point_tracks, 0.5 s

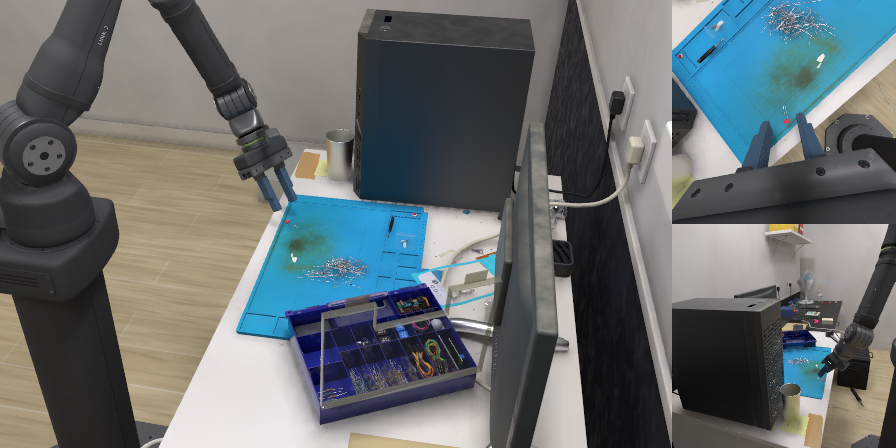R -107 -48 1500, 41 89 19, -64 43 -64, 36. Camera 1618, 1 -82 -57
0: (256.9, 146.0, 1.476)
1: (291.7, 194.0, 1.518)
2: (272.9, 205.4, 1.482)

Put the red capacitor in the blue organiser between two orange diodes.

0: (261.7, 155.0, 1.485)
1: (292.8, 205.0, 1.518)
2: (278.4, 213.0, 1.494)
